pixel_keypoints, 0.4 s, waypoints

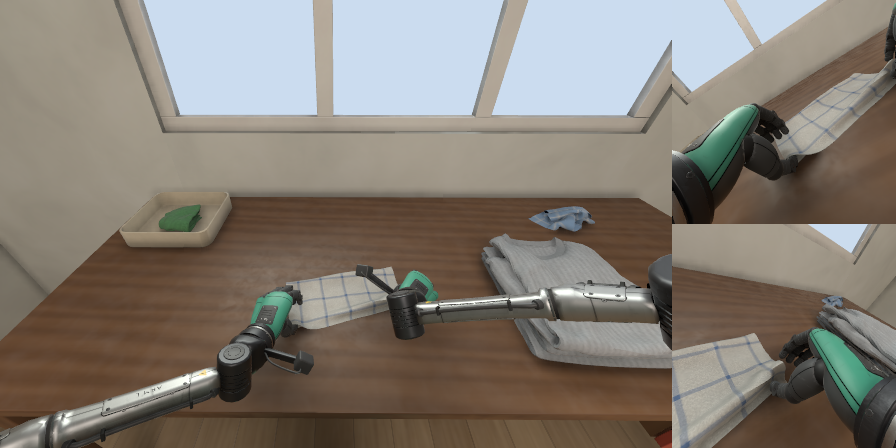R 159 173 673, -8 49 87, 68 -60 41, 40, tips 15 19 125, 21 74 125, 4 74 125, -12 74 122, -28 77 109. L -93 206 633, 20 40 90, -7 92 -39, 39, tips 15 -20 124, 21 -74 125, 4 -74 126, -13 -74 122, -28 -76 109. Base. Head 0 32. Camera 1367, 0 -81 -59

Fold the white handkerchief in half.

R584575487559615485574586492t500499499i500501500m500500500r500500500l500500500 L438625485456661482460611492t498512501i500501500m500500500r500499500l500500500 B500500500
